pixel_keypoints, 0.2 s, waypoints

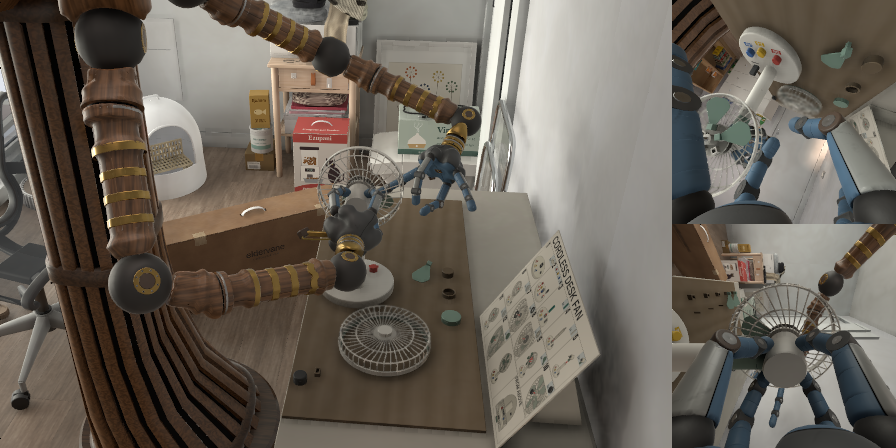R 50 -47 1682, 10 -51 85, 70 -57 -42, 50, tips 0 -33 178, 35 0 178, 0 36 177, -34 1 177. L 220 -51 1831, -48 81 -34, 48 56 67, 27, tips 0 23 179, 146 0 158, 0 -23 179, -146 0 157. Base. Camera 1886, 0 -86 -52

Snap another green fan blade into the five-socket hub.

R516508499511480498528459501t500533480i453499470m500456473r544500472 L613426489595491502586476498t500500500i500500500m500500500r500500500 B500500500
